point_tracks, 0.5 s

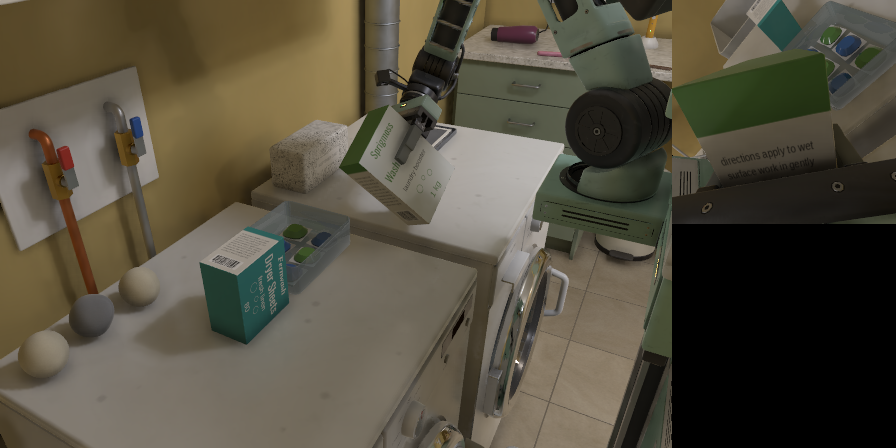R 97 -119 1033, -43 84 -34, -56 4 83, 60. Camera 591, -3 -86 -51
0: (413.6, 107.3, 1.074)
1: (402.7, 154.8, 1.000)
2: (374.6, 160.7, 1.067)

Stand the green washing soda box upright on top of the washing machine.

0: (399.9, 135.5, 1.017)
1: (399.5, 178.3, 0.925)
2: (362.4, 184.1, 0.966)
